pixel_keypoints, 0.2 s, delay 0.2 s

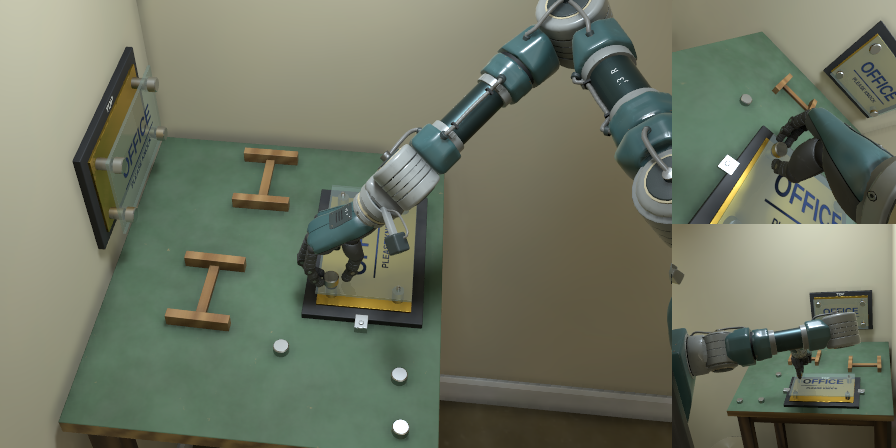R -6 80 1304, 0 68 73, -100 2 -2, 26, tips 14 26 125, 24 67 125, 5 66 125, -9 42 57, -22 42 51. Base. Camera 1919, 1 -68 -73

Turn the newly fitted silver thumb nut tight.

R495494502509565507481581496t500500500i500500500m500500500r499500503l500500502 B500500500
